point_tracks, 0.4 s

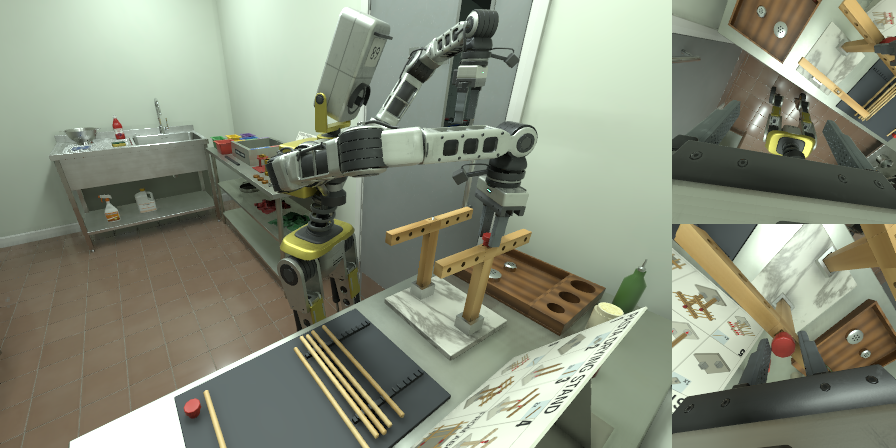R 337 27 676, 0 90 44, -4 -44 90, 37. L 349 -291 832, 0 90 43, -58 36 -73, 110. Base. Camera 602, 0 -90 -44
0: (501.2, 183.0, 0.624)
1: (495.0, 241.7, 0.651)
2: (482.3, 229.4, 0.702)
10: (472.9, 65.3, 0.780)
11: (457.4, 117.8, 0.785)
12: (470.5, 113.0, 0.880)
base: (0.000, 0.000, 0.000)

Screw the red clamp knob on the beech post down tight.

0: (501.4, 183.4, 0.624)
1: (502.4, 239.3, 0.662)
2: (474.7, 232.0, 0.692)
